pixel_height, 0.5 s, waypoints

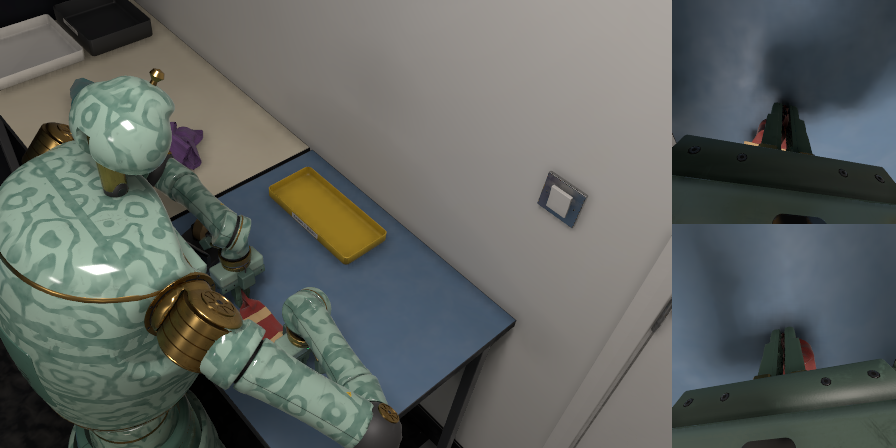R -11 1267 777, -6 100 6, -76 0 -65, 5. L -145 1267 938, 7 99 -9, 76 1 64, 7. Base. Camera 1282, 4 73 68, 100 -5 0

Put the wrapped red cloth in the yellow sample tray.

R299345067500501499495 L241281068500500500496 B500500500
